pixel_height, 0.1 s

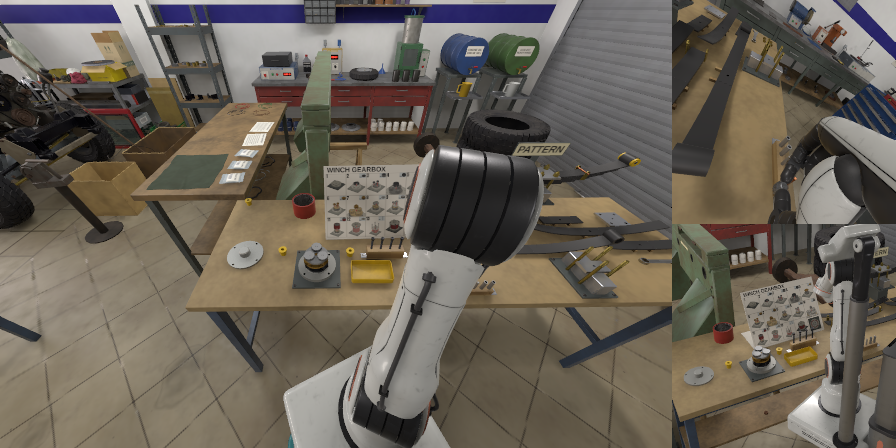R 386 620 470, 1 100 1, 91 0 -41, 1, tips 24 49 155, 26 81 157, 9 64 89, -14 60 79, -31 59 72. Base. Camera 720, 0 69 73, 100 0 0

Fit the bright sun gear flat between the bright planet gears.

R435260104500494502499t501506497i501495497m500500500r500500500l501500500 B500500500
